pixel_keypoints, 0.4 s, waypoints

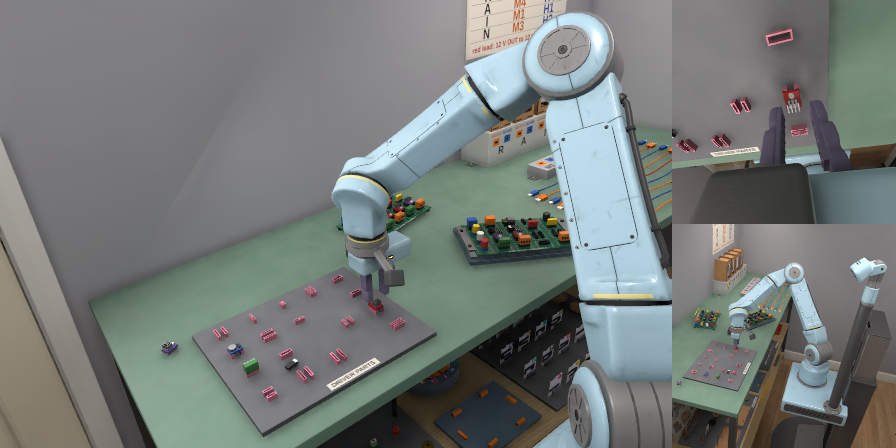R 58 117 894, 8 88 47, 82 -33 47, 24. Base. Camera 577, -8 -88 -47

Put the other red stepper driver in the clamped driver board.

R530523510524621509544606509 B500500500
